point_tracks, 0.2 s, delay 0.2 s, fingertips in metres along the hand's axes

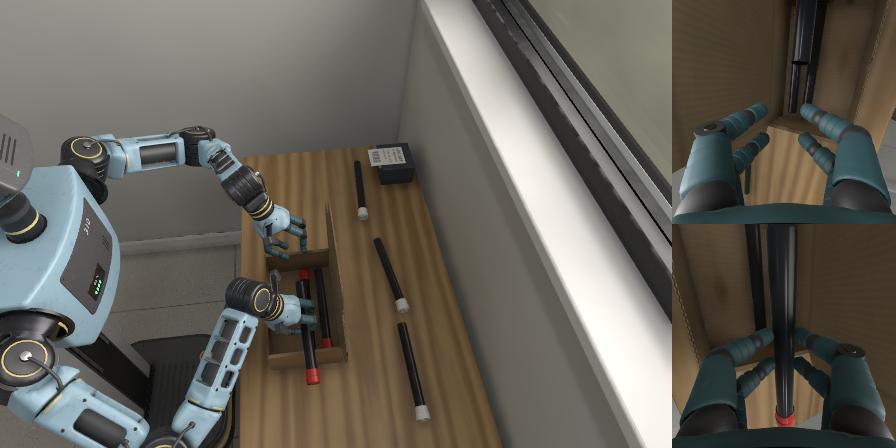R -76 228 1039, 42 40 82, 89 -34 -29, 18, tips 19 -17 130, 19 17 130, -19 17 130, -19 -17 130. L -105 55 1097, 44 62 65, -89 39 22, 33, tips 19 24 131, 19 -24 131, -19 -24 131, -19 25 131. Base. Camera 1879, 0 -60 -80
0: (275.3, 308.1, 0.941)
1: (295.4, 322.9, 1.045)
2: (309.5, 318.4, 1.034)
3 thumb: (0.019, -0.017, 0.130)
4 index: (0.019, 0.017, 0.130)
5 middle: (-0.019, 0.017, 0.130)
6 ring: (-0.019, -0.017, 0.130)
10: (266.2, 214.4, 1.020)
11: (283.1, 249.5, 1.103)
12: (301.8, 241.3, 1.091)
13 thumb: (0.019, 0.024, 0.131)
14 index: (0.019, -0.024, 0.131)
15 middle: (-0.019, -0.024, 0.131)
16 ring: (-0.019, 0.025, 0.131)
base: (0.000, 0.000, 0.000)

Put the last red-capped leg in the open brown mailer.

0: (275.4, 264.9, 1.019)
1: (289.0, 287.4, 1.118)
2: (297.6, 285.2, 1.114)
3 thumb: (0.019, -0.008, 0.127)
4 index: (0.019, 0.001, 0.123)
5 middle: (-0.019, 0.000, 0.123)
6 ring: (-0.019, 0.000, 0.123)
10: (284.0, 160.1, 1.024)
11: (291.9, 202.1, 1.104)
12: (311.8, 195.5, 1.099)
14 index: (0.019, -0.025, 0.131)
16 ring: (-0.019, 0.024, 0.131)
